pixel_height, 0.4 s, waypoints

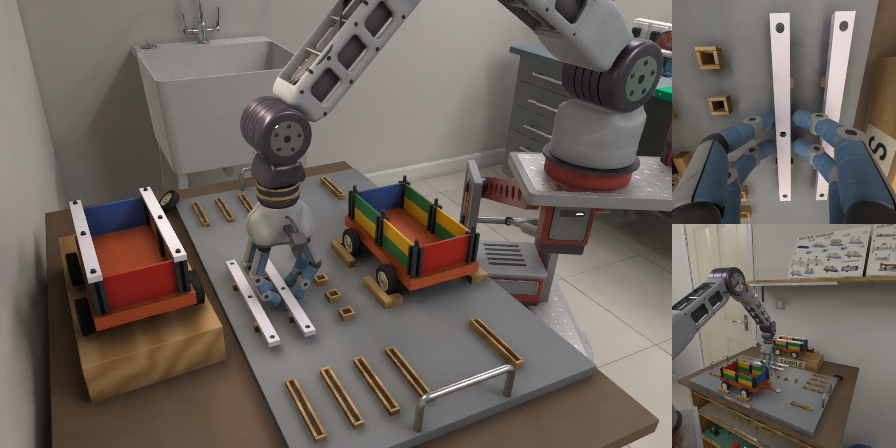R -79 505 711, 0 100 -1, -91 0 -42, 19, tips 18 -18 146, 18 18 146, -18 18 146, -18 -18 146. Base. Camera 546, 0 48 87, 100 -1 0

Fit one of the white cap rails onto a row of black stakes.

R282288038500500500481t500508499i500490498m500489498r500511498
